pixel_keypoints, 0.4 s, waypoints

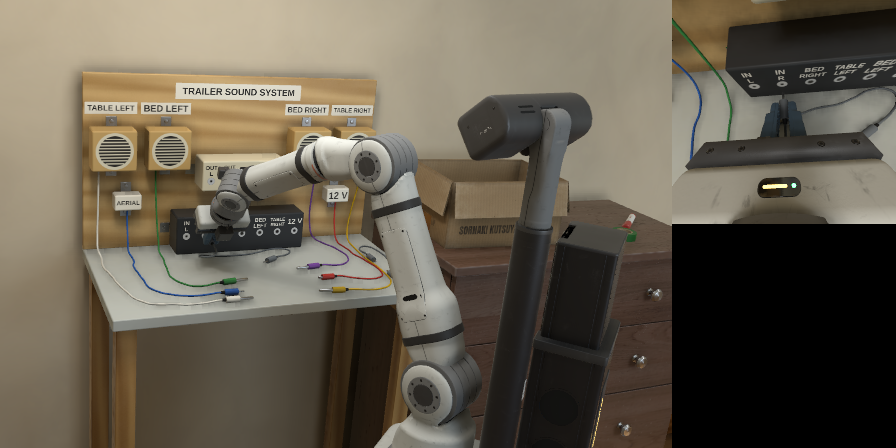R -280 32 1873, -35 45 82, 91 -5 41, 12. Base. Camera 686, 9 -95 -31

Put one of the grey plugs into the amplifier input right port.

R386480508369517509378516506 B500500500
